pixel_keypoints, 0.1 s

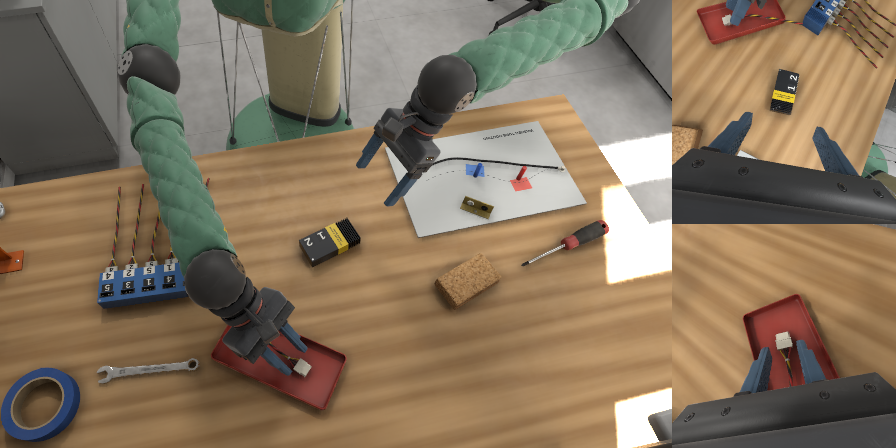R -76 227 827, 49 70 52, -54 71 -44, 36. L 74 -78 871, -46 65 60, -50 -75 43, 85. Camera 860, 2 -51 -86

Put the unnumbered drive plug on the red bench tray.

R402614458456659462436701461 L577357500
